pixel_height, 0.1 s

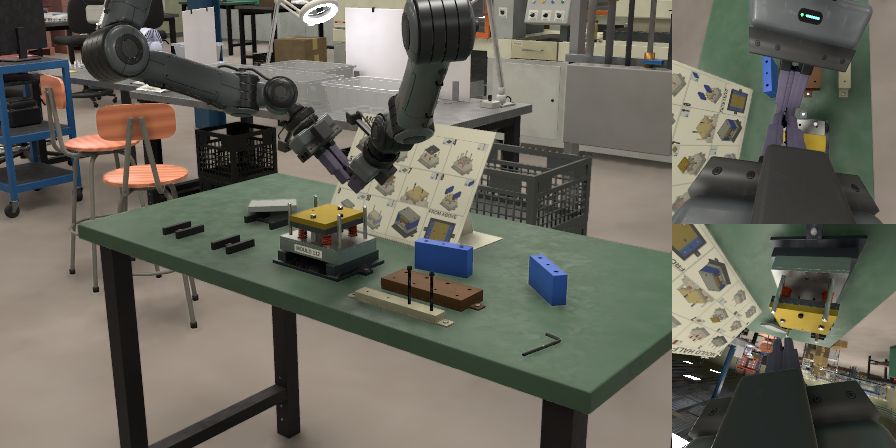R 34 434 1729, -31 63 71, -66 38 -64, 3. L 12 418 1743, 63 75 -20, -66 38 -64, 9. Base. Camera 622, -1 29 96, 100 2 0

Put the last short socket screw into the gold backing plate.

R356183188500500500515 L345173204500500500491 B500500500
